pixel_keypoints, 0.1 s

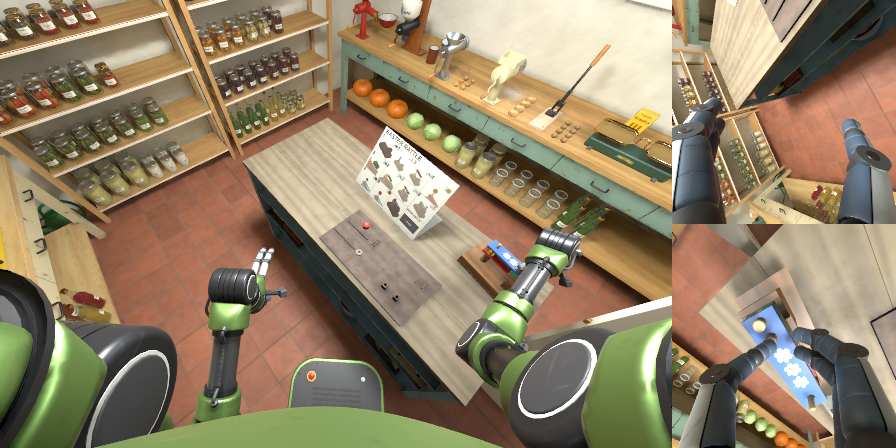R 638 165 850, 2 54 84, -99 12 -6, 18, tips 0 -17 144, 12 18 146, -12 18 146. L -202 152 755, 4 -19 98, -4 98 20, 126, tips 0 75 145, 12 -74 147, -12 -74 147. Base. Camera 988, 0 -54 -84

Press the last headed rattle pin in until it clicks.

R718549492698570493684574492t500495503i500500500m500500500 L416603500431610500430540500i500500500m500500500 B500500500
